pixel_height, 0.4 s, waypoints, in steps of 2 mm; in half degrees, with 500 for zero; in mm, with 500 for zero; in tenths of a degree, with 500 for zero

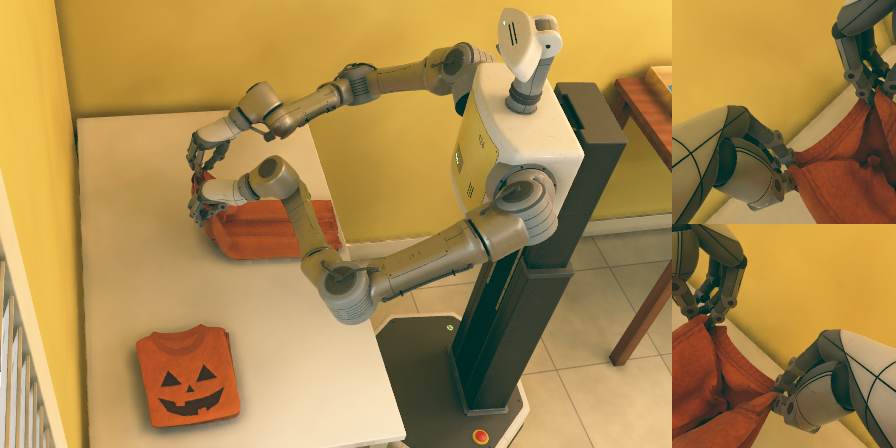R -161 1435 1500, -25 96 -13, -85 -28 -44, 0, tips 19 50 132, 25 61 136, 5 56 135, -11 52 132. L -137 1436 1348, -27 96 1, 96 27 -4, 0, tips 18 -49 132, 29 -60 135, 6 -59 135, -11 -54 131. Base. Camera 2365, 9 72 68, 99 -12 0

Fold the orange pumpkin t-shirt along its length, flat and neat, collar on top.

R202169466500500500500t503529484i495476488m500490495r500500500 L205214465500500500500t503471484i493518492m499511495r500500500 B437501500
